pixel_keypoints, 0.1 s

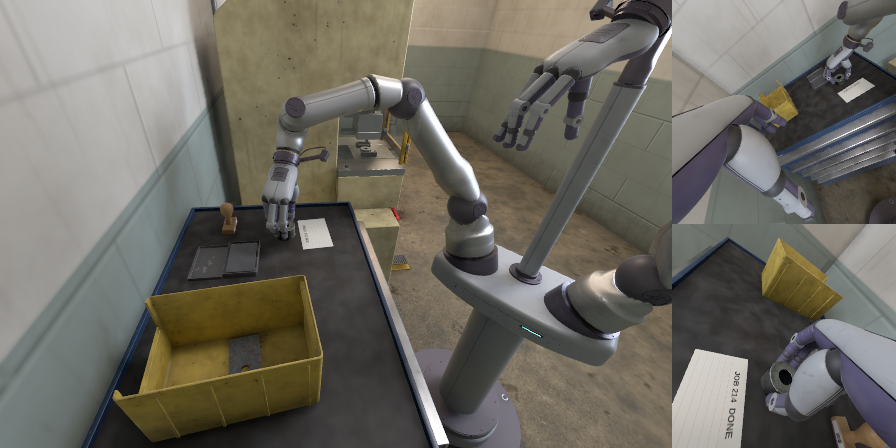R -125 7 744, -5 87 50, -20 48 -86, 42, tips 17 23 137, 25 81 138, 6 82 137, -11 28 72. L 312 -138 459, -4 82 57, 96 -12 25, 106, tips 17 12 136, 28 -115 137, 5 -116 138, -18 -116 134. Camera 1437, 4 -82 -57

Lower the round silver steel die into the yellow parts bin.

R445417445450483442443496457t501526493i499485497m500487496r500500499 L741227500
